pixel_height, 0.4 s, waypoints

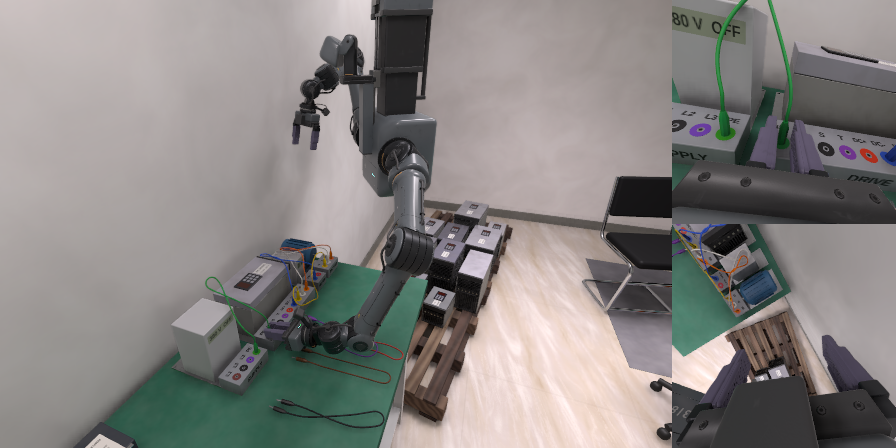R -136 334 1400, -16 98 -8, -74 -7 67, 94. L -214 750 799, -90 20 38, 39 0 92, 20. Base. Camera 817, -1 45 90, 100 2 0

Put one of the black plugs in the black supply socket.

R303143483 L281315140540487473499 B500500500
